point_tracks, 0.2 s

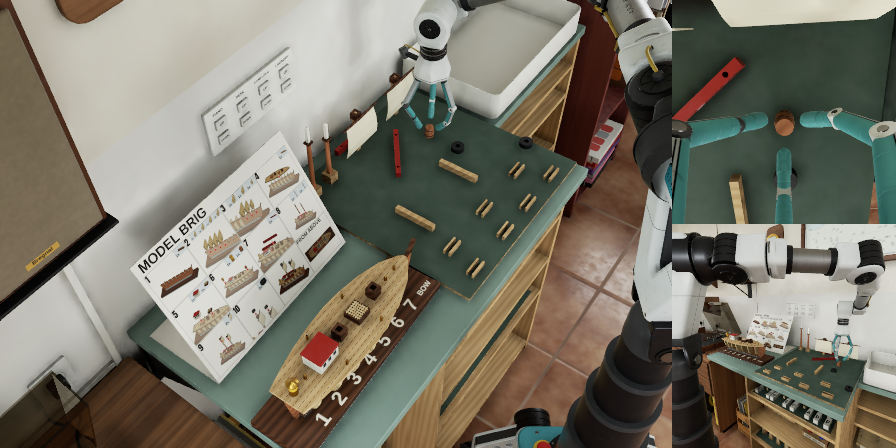R 228 -249 1814, 6 64 76, 94 -28 17, 38, tips 0 -25 199, 22 13 200, -22 13 200. Base. Camera 2112, -6 -64 -76
0: (430.6, 81.8, 1.722)
1: (417.6, 123.7, 1.809)
2: (439.4, 117.6, 1.818)
3: (0.000, -0.025, 0.199)
4: (0.022, 0.013, 0.200)
5: (-0.022, 0.013, 0.200)
base: (0.000, 0.000, 0.000)

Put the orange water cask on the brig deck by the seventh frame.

0: (430.2, 88.3, 1.737)
1: (417.4, 129.6, 1.824)
2: (439.1, 123.4, 1.834)
5: (-0.021, 0.012, 0.199)
